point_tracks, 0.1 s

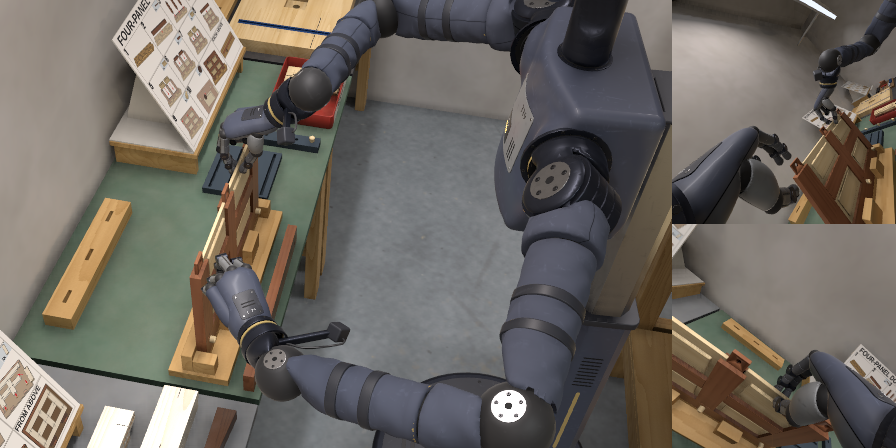R -179 -106 1579, -16 68 72, -97 -23 -1, 1, tips 16 38 124, 23 54 125, 7 54 126, -10 43 56, -22 42 51. L -159 98 1320, -37 3 93, 28 96 9, 35, tips 15 -22 125, 24 -72 126, 6 -72 125, -9 -40 66, -21 -39 60. Camera 2125, 5 -70 -71
0: (242.8, 114.2, 1.493)
1: (242.6, 166.0, 1.579)
2: (231.4, 163.4, 1.579)
3: (0.016, 0.038, 0.124)
4: (0.023, 0.054, 0.125)
5: (0.007, 0.054, 0.126)
6: (-0.010, 0.043, 0.056)
7: (-0.022, 0.042, 0.051)
10: (252.9, 290.9, 1.208)
11: (235.9, 304.3, 1.322)
12: (225.3, 270.2, 1.317)
13: (0.015, -0.022, 0.125)
14: (0.024, -0.072, 0.126)
15: (0.006, -0.072, 0.125)
16: (-0.009, -0.040, 0.066)
17: (-0.021, -0.039, 0.060)

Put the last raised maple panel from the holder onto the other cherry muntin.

0: (242.8, 116.7, 1.496)
1: (242.2, 168.1, 1.583)
2: (231.6, 165.6, 1.582)
3: (0.017, 0.049, 0.120)
4: (0.022, 0.049, 0.123)
5: (0.006, 0.047, 0.122)
6: (-0.010, 0.042, 0.056)
7: (-0.021, 0.041, 0.052)
10: (252.9, 291.0, 1.208)
11: (235.9, 304.4, 1.322)
12: (225.3, 270.2, 1.317)
14: (0.024, -0.071, 0.126)
15: (0.006, -0.071, 0.125)
16: (-0.010, -0.040, 0.066)
